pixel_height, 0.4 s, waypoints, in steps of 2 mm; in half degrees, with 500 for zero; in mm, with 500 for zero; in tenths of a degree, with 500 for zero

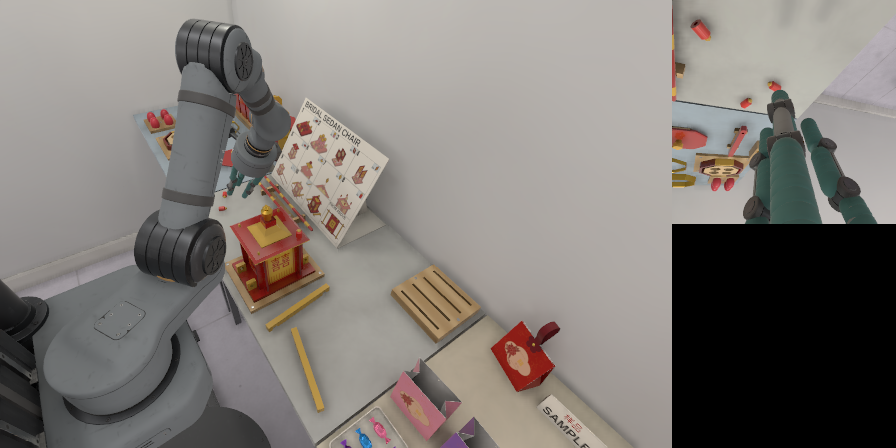R -245 616 762, -41 87 26, 7 32 -94, 32. Base. Camera 1505, 4 70 72, 100 -5 0

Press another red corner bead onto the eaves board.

R228192421494462463500 B500500500
